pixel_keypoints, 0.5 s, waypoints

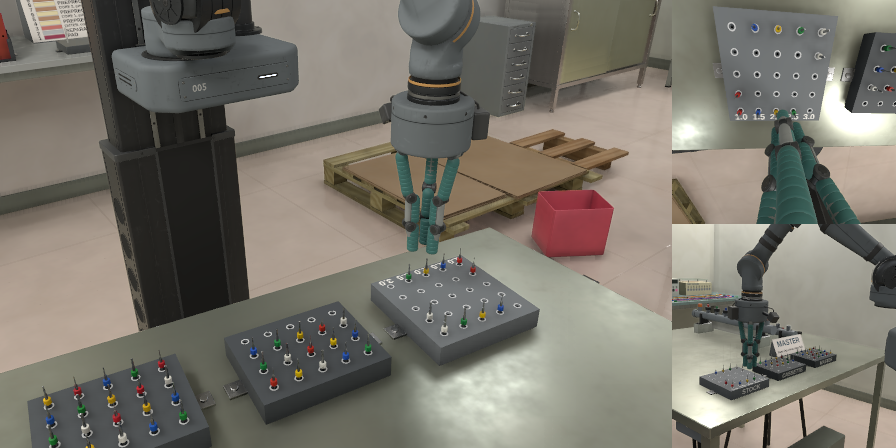R 120 23 813, 1 89 46, -29 44 -85, 15. Camera 484, -1 -89 -46

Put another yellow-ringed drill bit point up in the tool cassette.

R594440532591546530588565531
